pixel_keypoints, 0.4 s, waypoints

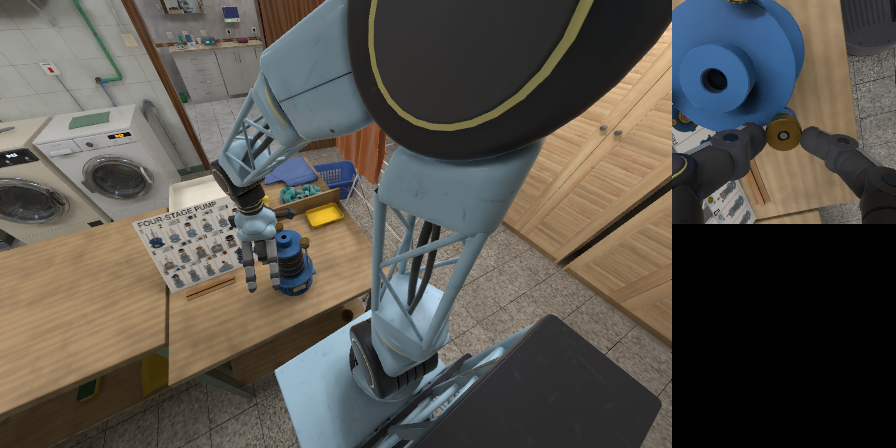R -206 80 679, 0 68 73, 15 72 -68, 26, tips 0 -26 176, 30 124 157, 0 23 178, -30 124 157. Base. Camera 1631, 0 -68 -73

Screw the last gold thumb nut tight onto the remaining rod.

R421499503434533494430544511t500508497i500490508m500485494r500490508 B500500500
